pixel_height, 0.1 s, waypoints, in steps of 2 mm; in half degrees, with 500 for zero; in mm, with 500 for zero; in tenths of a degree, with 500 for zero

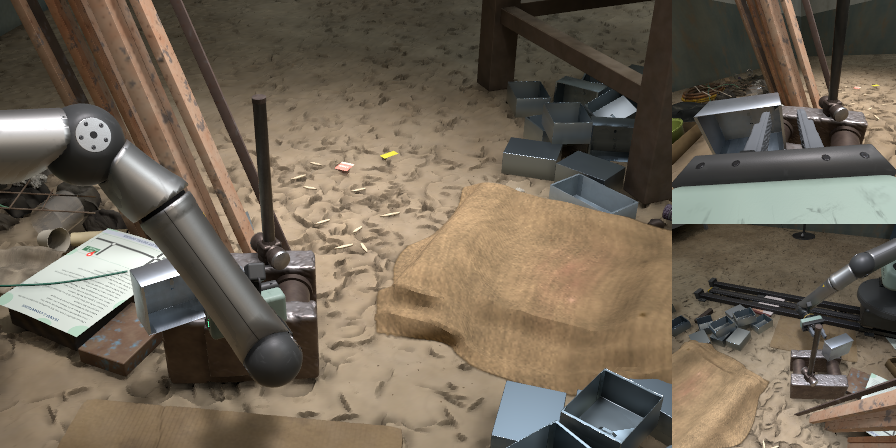R -182 736 1087, -38 6 92, 92 0 38, 33. Base. Camera 951, -1 51 86, 100 2 0

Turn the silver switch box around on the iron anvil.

R223292091505488502500 B500501500
